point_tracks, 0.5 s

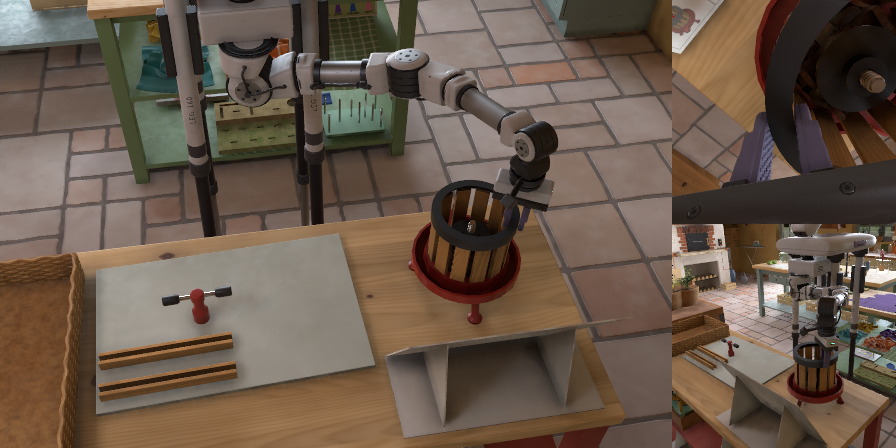R 374 -4 1639, -1 68 74, -94 -26 22, 20. Base. Camera 1439, 0 -67 -74
0: (524.3, 180.2, 1.550)
1: (522.8, 223.7, 1.634)
2: (504.0, 218.8, 1.643)
base: (0.000, 0.000, 0.000)

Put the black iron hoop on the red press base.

0: (523.5, 184.4, 1.559)
1: (516.7, 226.1, 1.646)
2: (507.3, 223.6, 1.650)
